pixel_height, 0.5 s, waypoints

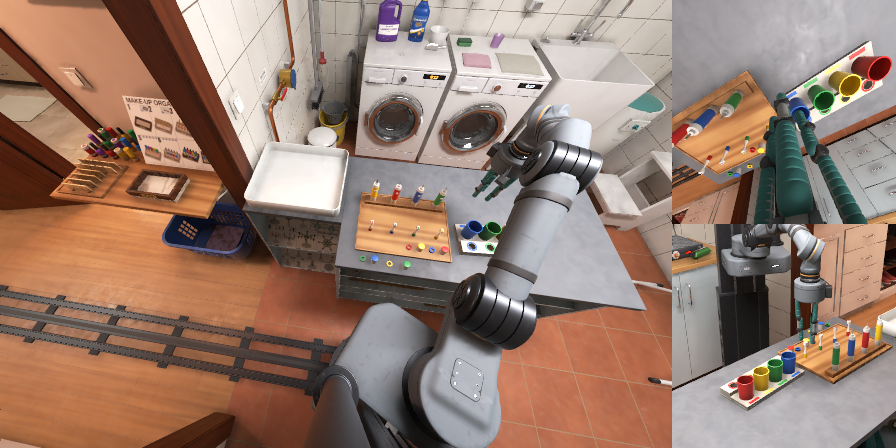R 538 654 507, 3 100 3, 100 -3 9, 35. Base. Camera 839, 0 87 50, 100 0 0

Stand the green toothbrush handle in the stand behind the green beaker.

R450181185497467503500 B500500500
